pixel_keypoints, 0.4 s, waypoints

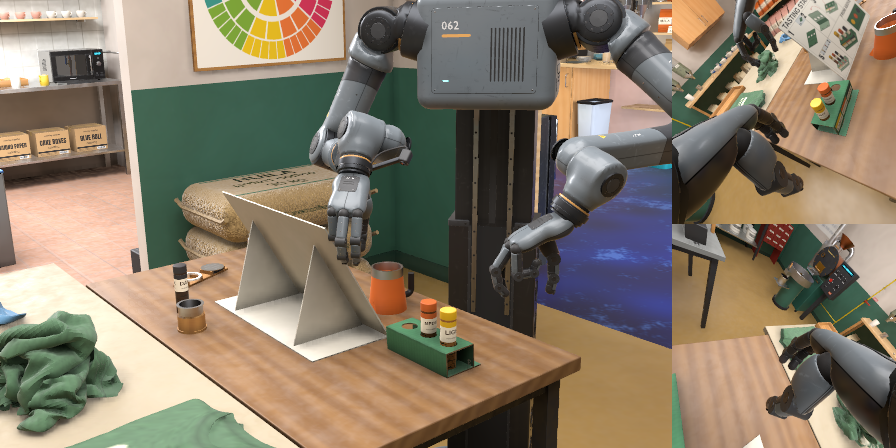R 35 47 1383, 2 96 28, -28 27 -92, 54, tips 17 11 123, 27 82 124, 6 82 124, -13 41 66. L 326 106 1323, 3 97 26, 100 -3 -2, 62, tips 17 -7 124, 27 -86 125, 6 -87 125, -13 -40 66. Base. Camera 1459, -3 -96 -26

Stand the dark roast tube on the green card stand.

R476415489477504492479524485t500500500i500500500m500500500r500500500 L691490500714590500662592500t500500500i500500500m500500500r500500500 B500500500
